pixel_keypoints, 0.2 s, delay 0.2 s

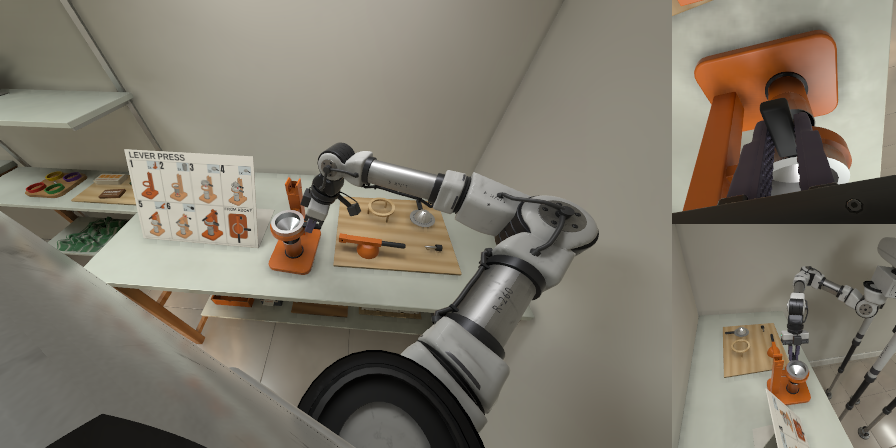R -72 3 634, -33 60 73, -17 72 -67, 17. Camera 623, 0 -68 -73

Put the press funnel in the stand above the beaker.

R486458502476491509471511494
